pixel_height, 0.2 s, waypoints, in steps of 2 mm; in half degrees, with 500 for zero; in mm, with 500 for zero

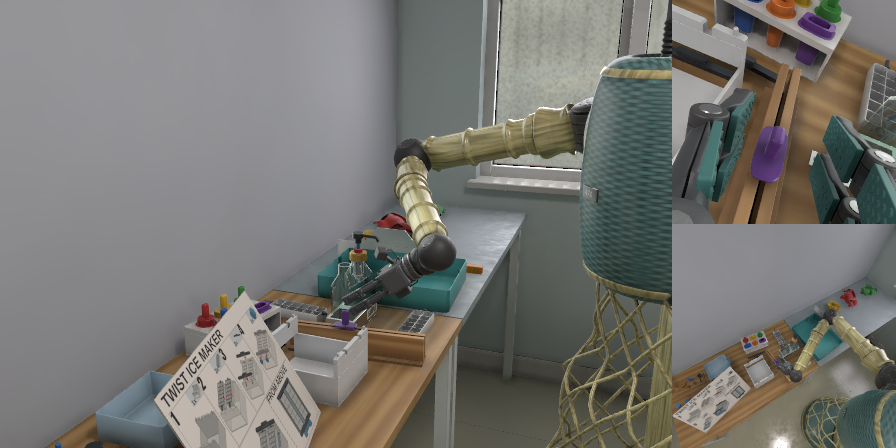R 42 601 1485, -79 57 22, 27 0 96, 52. Camera 1545, 0 27 96, 100 1 0

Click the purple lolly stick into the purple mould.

R358300470500502500500
